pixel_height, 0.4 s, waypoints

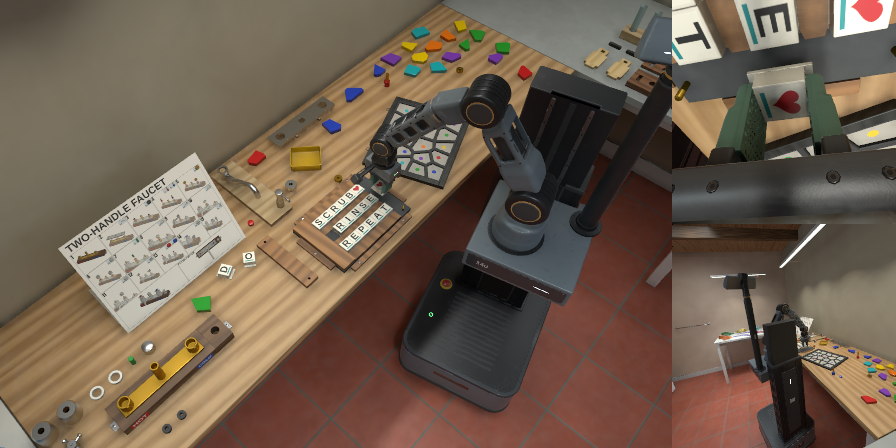R 122 1358 1098, 0 100 0, -73 0 68, 33. Base. Camera 1419, -1 82 57, 100 1 0

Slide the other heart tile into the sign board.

R380186048500500499489 B500500500
